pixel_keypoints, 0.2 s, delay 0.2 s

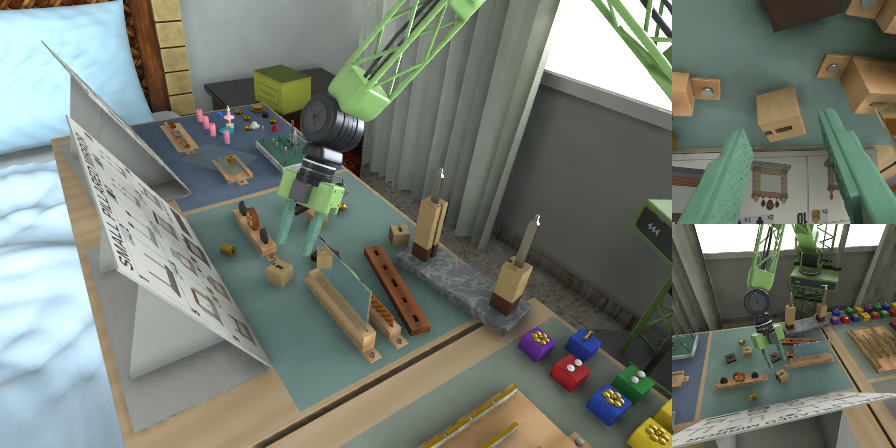R -82 46 827, -31 94 15, 84 35 -41, 49. Base. Camera 585, 4 -81 -59

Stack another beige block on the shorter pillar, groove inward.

R470446500438526499466546499 B500500500
